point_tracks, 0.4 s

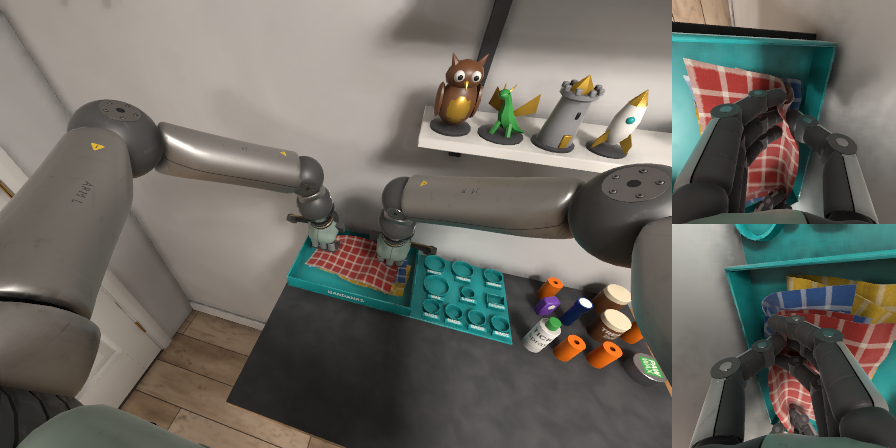R 151 81 782, 12 38 92, -28 90 -34, 0, tips 0 -8 143, 23 -6 143, 0 7 148, -23 -7 143. L -16 42 824, 13 38 92, 29 -90 33, 0, tips 0 10 145, 23 -7 147, 0 -7 146, -23 -7 147. Base. Camera 650, 0 -72 -69
0: (393.5, 238.3, 0.672)
1: (391.5, 249.5, 0.786)
2: (389.9, 256.4, 0.779)
3: (0.000, -0.008, 0.143)
4: (0.023, -0.006, 0.143)
5: (0.000, 0.007, 0.148)
6: (-0.023, -0.007, 0.143)
10: (322.5, 221.7, 0.714)
11: (330.5, 234.6, 0.828)
12: (328.4, 241.0, 0.821)
13: (0.000, 0.010, 0.145)
14: (0.023, -0.007, 0.147)
15: (0.000, -0.007, 0.146)
16: (-0.023, -0.007, 0.147)
base: (0.000, 0.000, 0.000)

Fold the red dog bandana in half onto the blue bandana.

0: (393.4, 237.9, 0.671)
1: (391.4, 249.1, 0.785)
2: (389.8, 256.2, 0.778)
3: (0.000, 0.003, 0.138)
5: (0.000, -0.006, 0.143)
6: (-0.023, -0.008, 0.142)
10: (322.4, 221.5, 0.713)
11: (330.4, 234.3, 0.827)
12: (328.3, 240.7, 0.820)
13: (0.000, 0.012, 0.145)
14: (0.023, -0.008, 0.147)
15: (0.000, 0.006, 0.140)
16: (-0.023, -0.008, 0.147)
